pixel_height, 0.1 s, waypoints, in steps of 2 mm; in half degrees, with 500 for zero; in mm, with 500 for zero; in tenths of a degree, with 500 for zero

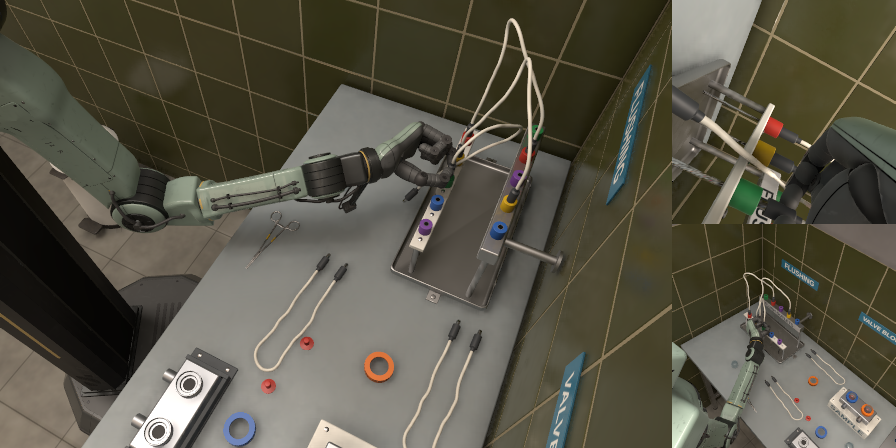R 232 751 625, 95 15 -28, 30 -10 95, 0, tips 22 42 127, 25 68 130, 8 54 76, -14 52 67. Base. Camera 1770, 0 83 55, 100 0 0

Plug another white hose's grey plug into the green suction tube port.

R455171504500500501500t504526483i505475481m500500500r500500500 B500500500
